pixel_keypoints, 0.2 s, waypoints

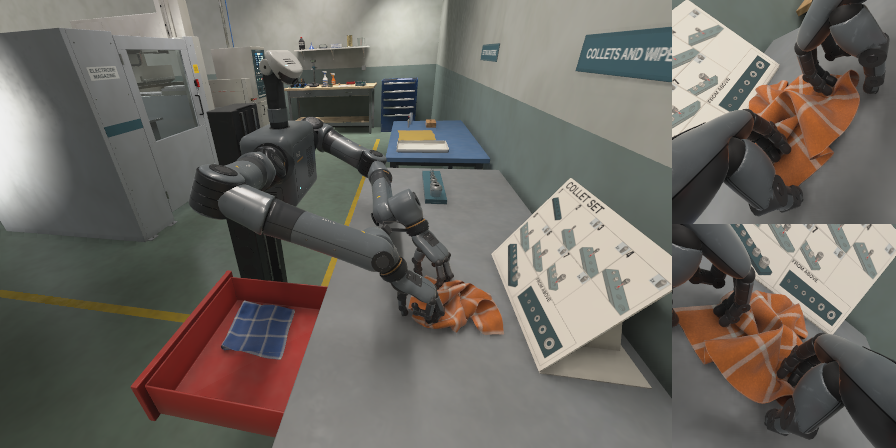R 199 218 755, 5 87 49, 96 10 -28, 41, tips 17 18 124, 26 75 124, 6 76 124, -13 41 66. L 262 154 867, 6 88 48, -68 -32 66, 42, tips 16 -17 124, 26 -76 125, 6 -76 124, -13 -40 66. Base. Camera 1430, -5 -88 -48

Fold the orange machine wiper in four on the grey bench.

R584575503565629504593637501t500500500i500500500m500500500r500501499 L595529502581574505603590499t500500500i500500500m500500500r500500500
